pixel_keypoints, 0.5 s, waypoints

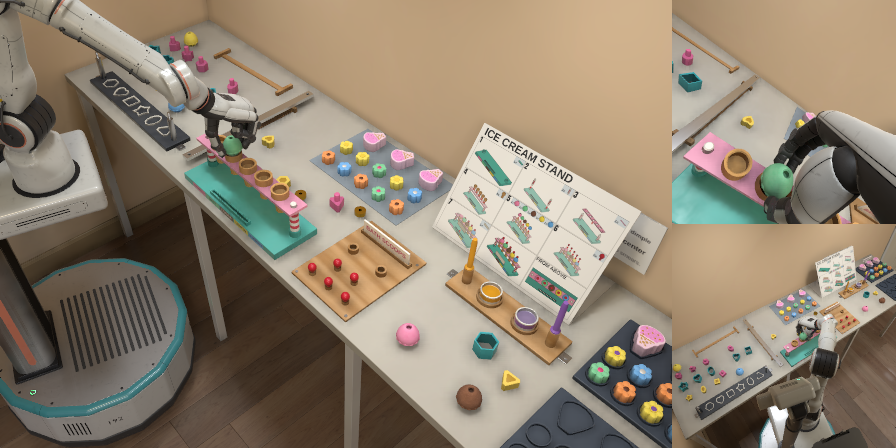R -267 -207 1691, -1 69 72, 75 -47 46, 44, tips 21 30 177, 34 97 178, 9 94 178, -14 60 79, -31 60 72. Base. Camera 1204, 0 -71 -70

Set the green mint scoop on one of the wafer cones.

R393329505390391507405380503t501513498i499493498m500495498r500500500l501500500 B500500500
